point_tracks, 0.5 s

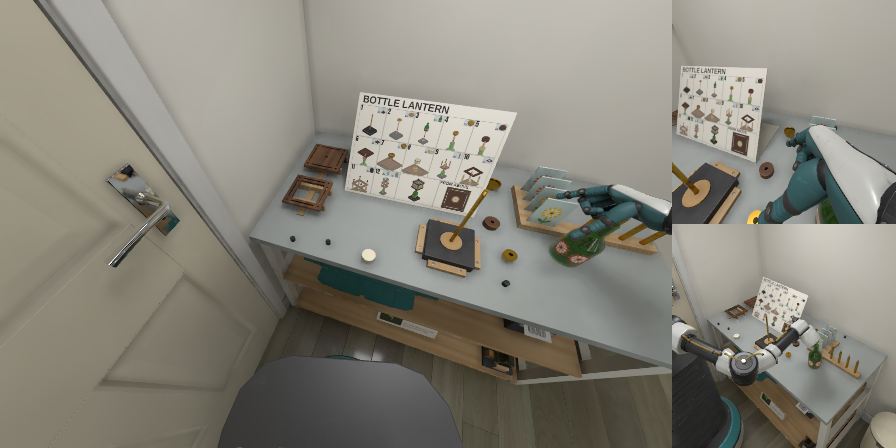R 536 -23 546, -60 30 74, 23 -82 52, 68, tips 15 -9 124, 15 103 125, 6 44 74, -10 41 66, -22 39 59. Base. Head 4 46. Camera 1320, -1 -59 -81
0: (651.6, 192.4, 0.457)
1: (574.3, 229.2, 0.523)
2: (563.4, 198.4, 0.568)
3: (0.015, -0.009, 0.124)
4: (0.015, 0.103, 0.125)
5: (0.006, 0.044, 0.074)
6: (-0.010, 0.041, 0.066)
7: (-0.022, 0.039, 0.059)
base: (0.000, 0.000, 0.000)
head: (0.067, 0.802)

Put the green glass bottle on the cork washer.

0: (722.6, 226.1, 0.439)
1: (620.7, 239.9, 0.511)
2: (621.0, 211.5, 0.550)
6: (-0.010, 0.040, 0.066)
7: (-0.021, 0.039, 0.059)
